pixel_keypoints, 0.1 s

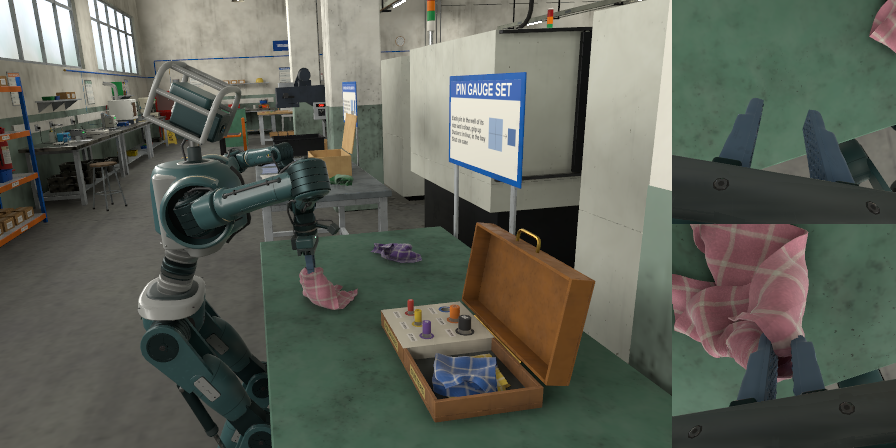R -70 139 1523, 11 95 30, -8 31 -95, 13. L -125 -47 1829, 28 95 16, -38 26 -89, 36. Base. Camera 634, -5 -96 -26

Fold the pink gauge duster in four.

R465522496471577494470583499 L453429500
